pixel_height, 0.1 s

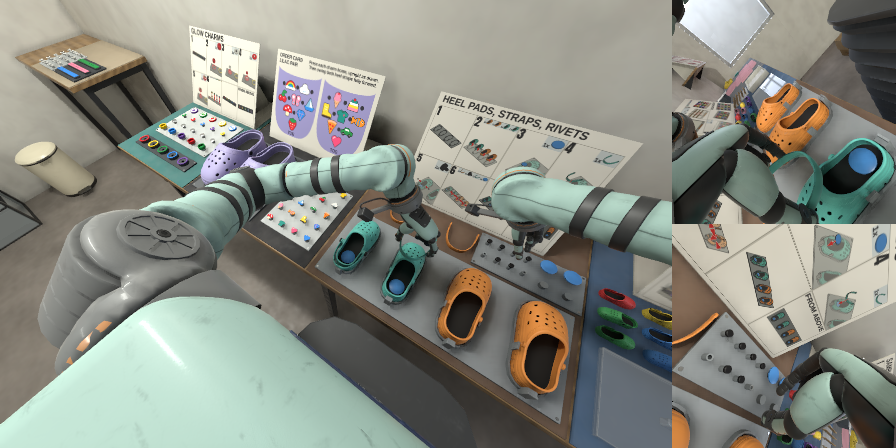R 392 484 238, 16 87 -46, 83 13 54, 12, tips 13 22 104, 13 56 105, 6 37 62. L 153 471 250, 1 100 1, -83 0 56, 41, tips 12 -2 105, 13 -74 105, 6 -38 53. Base. Camera 594, -4 83 55, 100 5 0

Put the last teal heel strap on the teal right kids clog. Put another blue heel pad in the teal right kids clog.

R538248095496506489501t500500500i500500500m500500500 L402264118499501501485t502488500i501511500m500500500
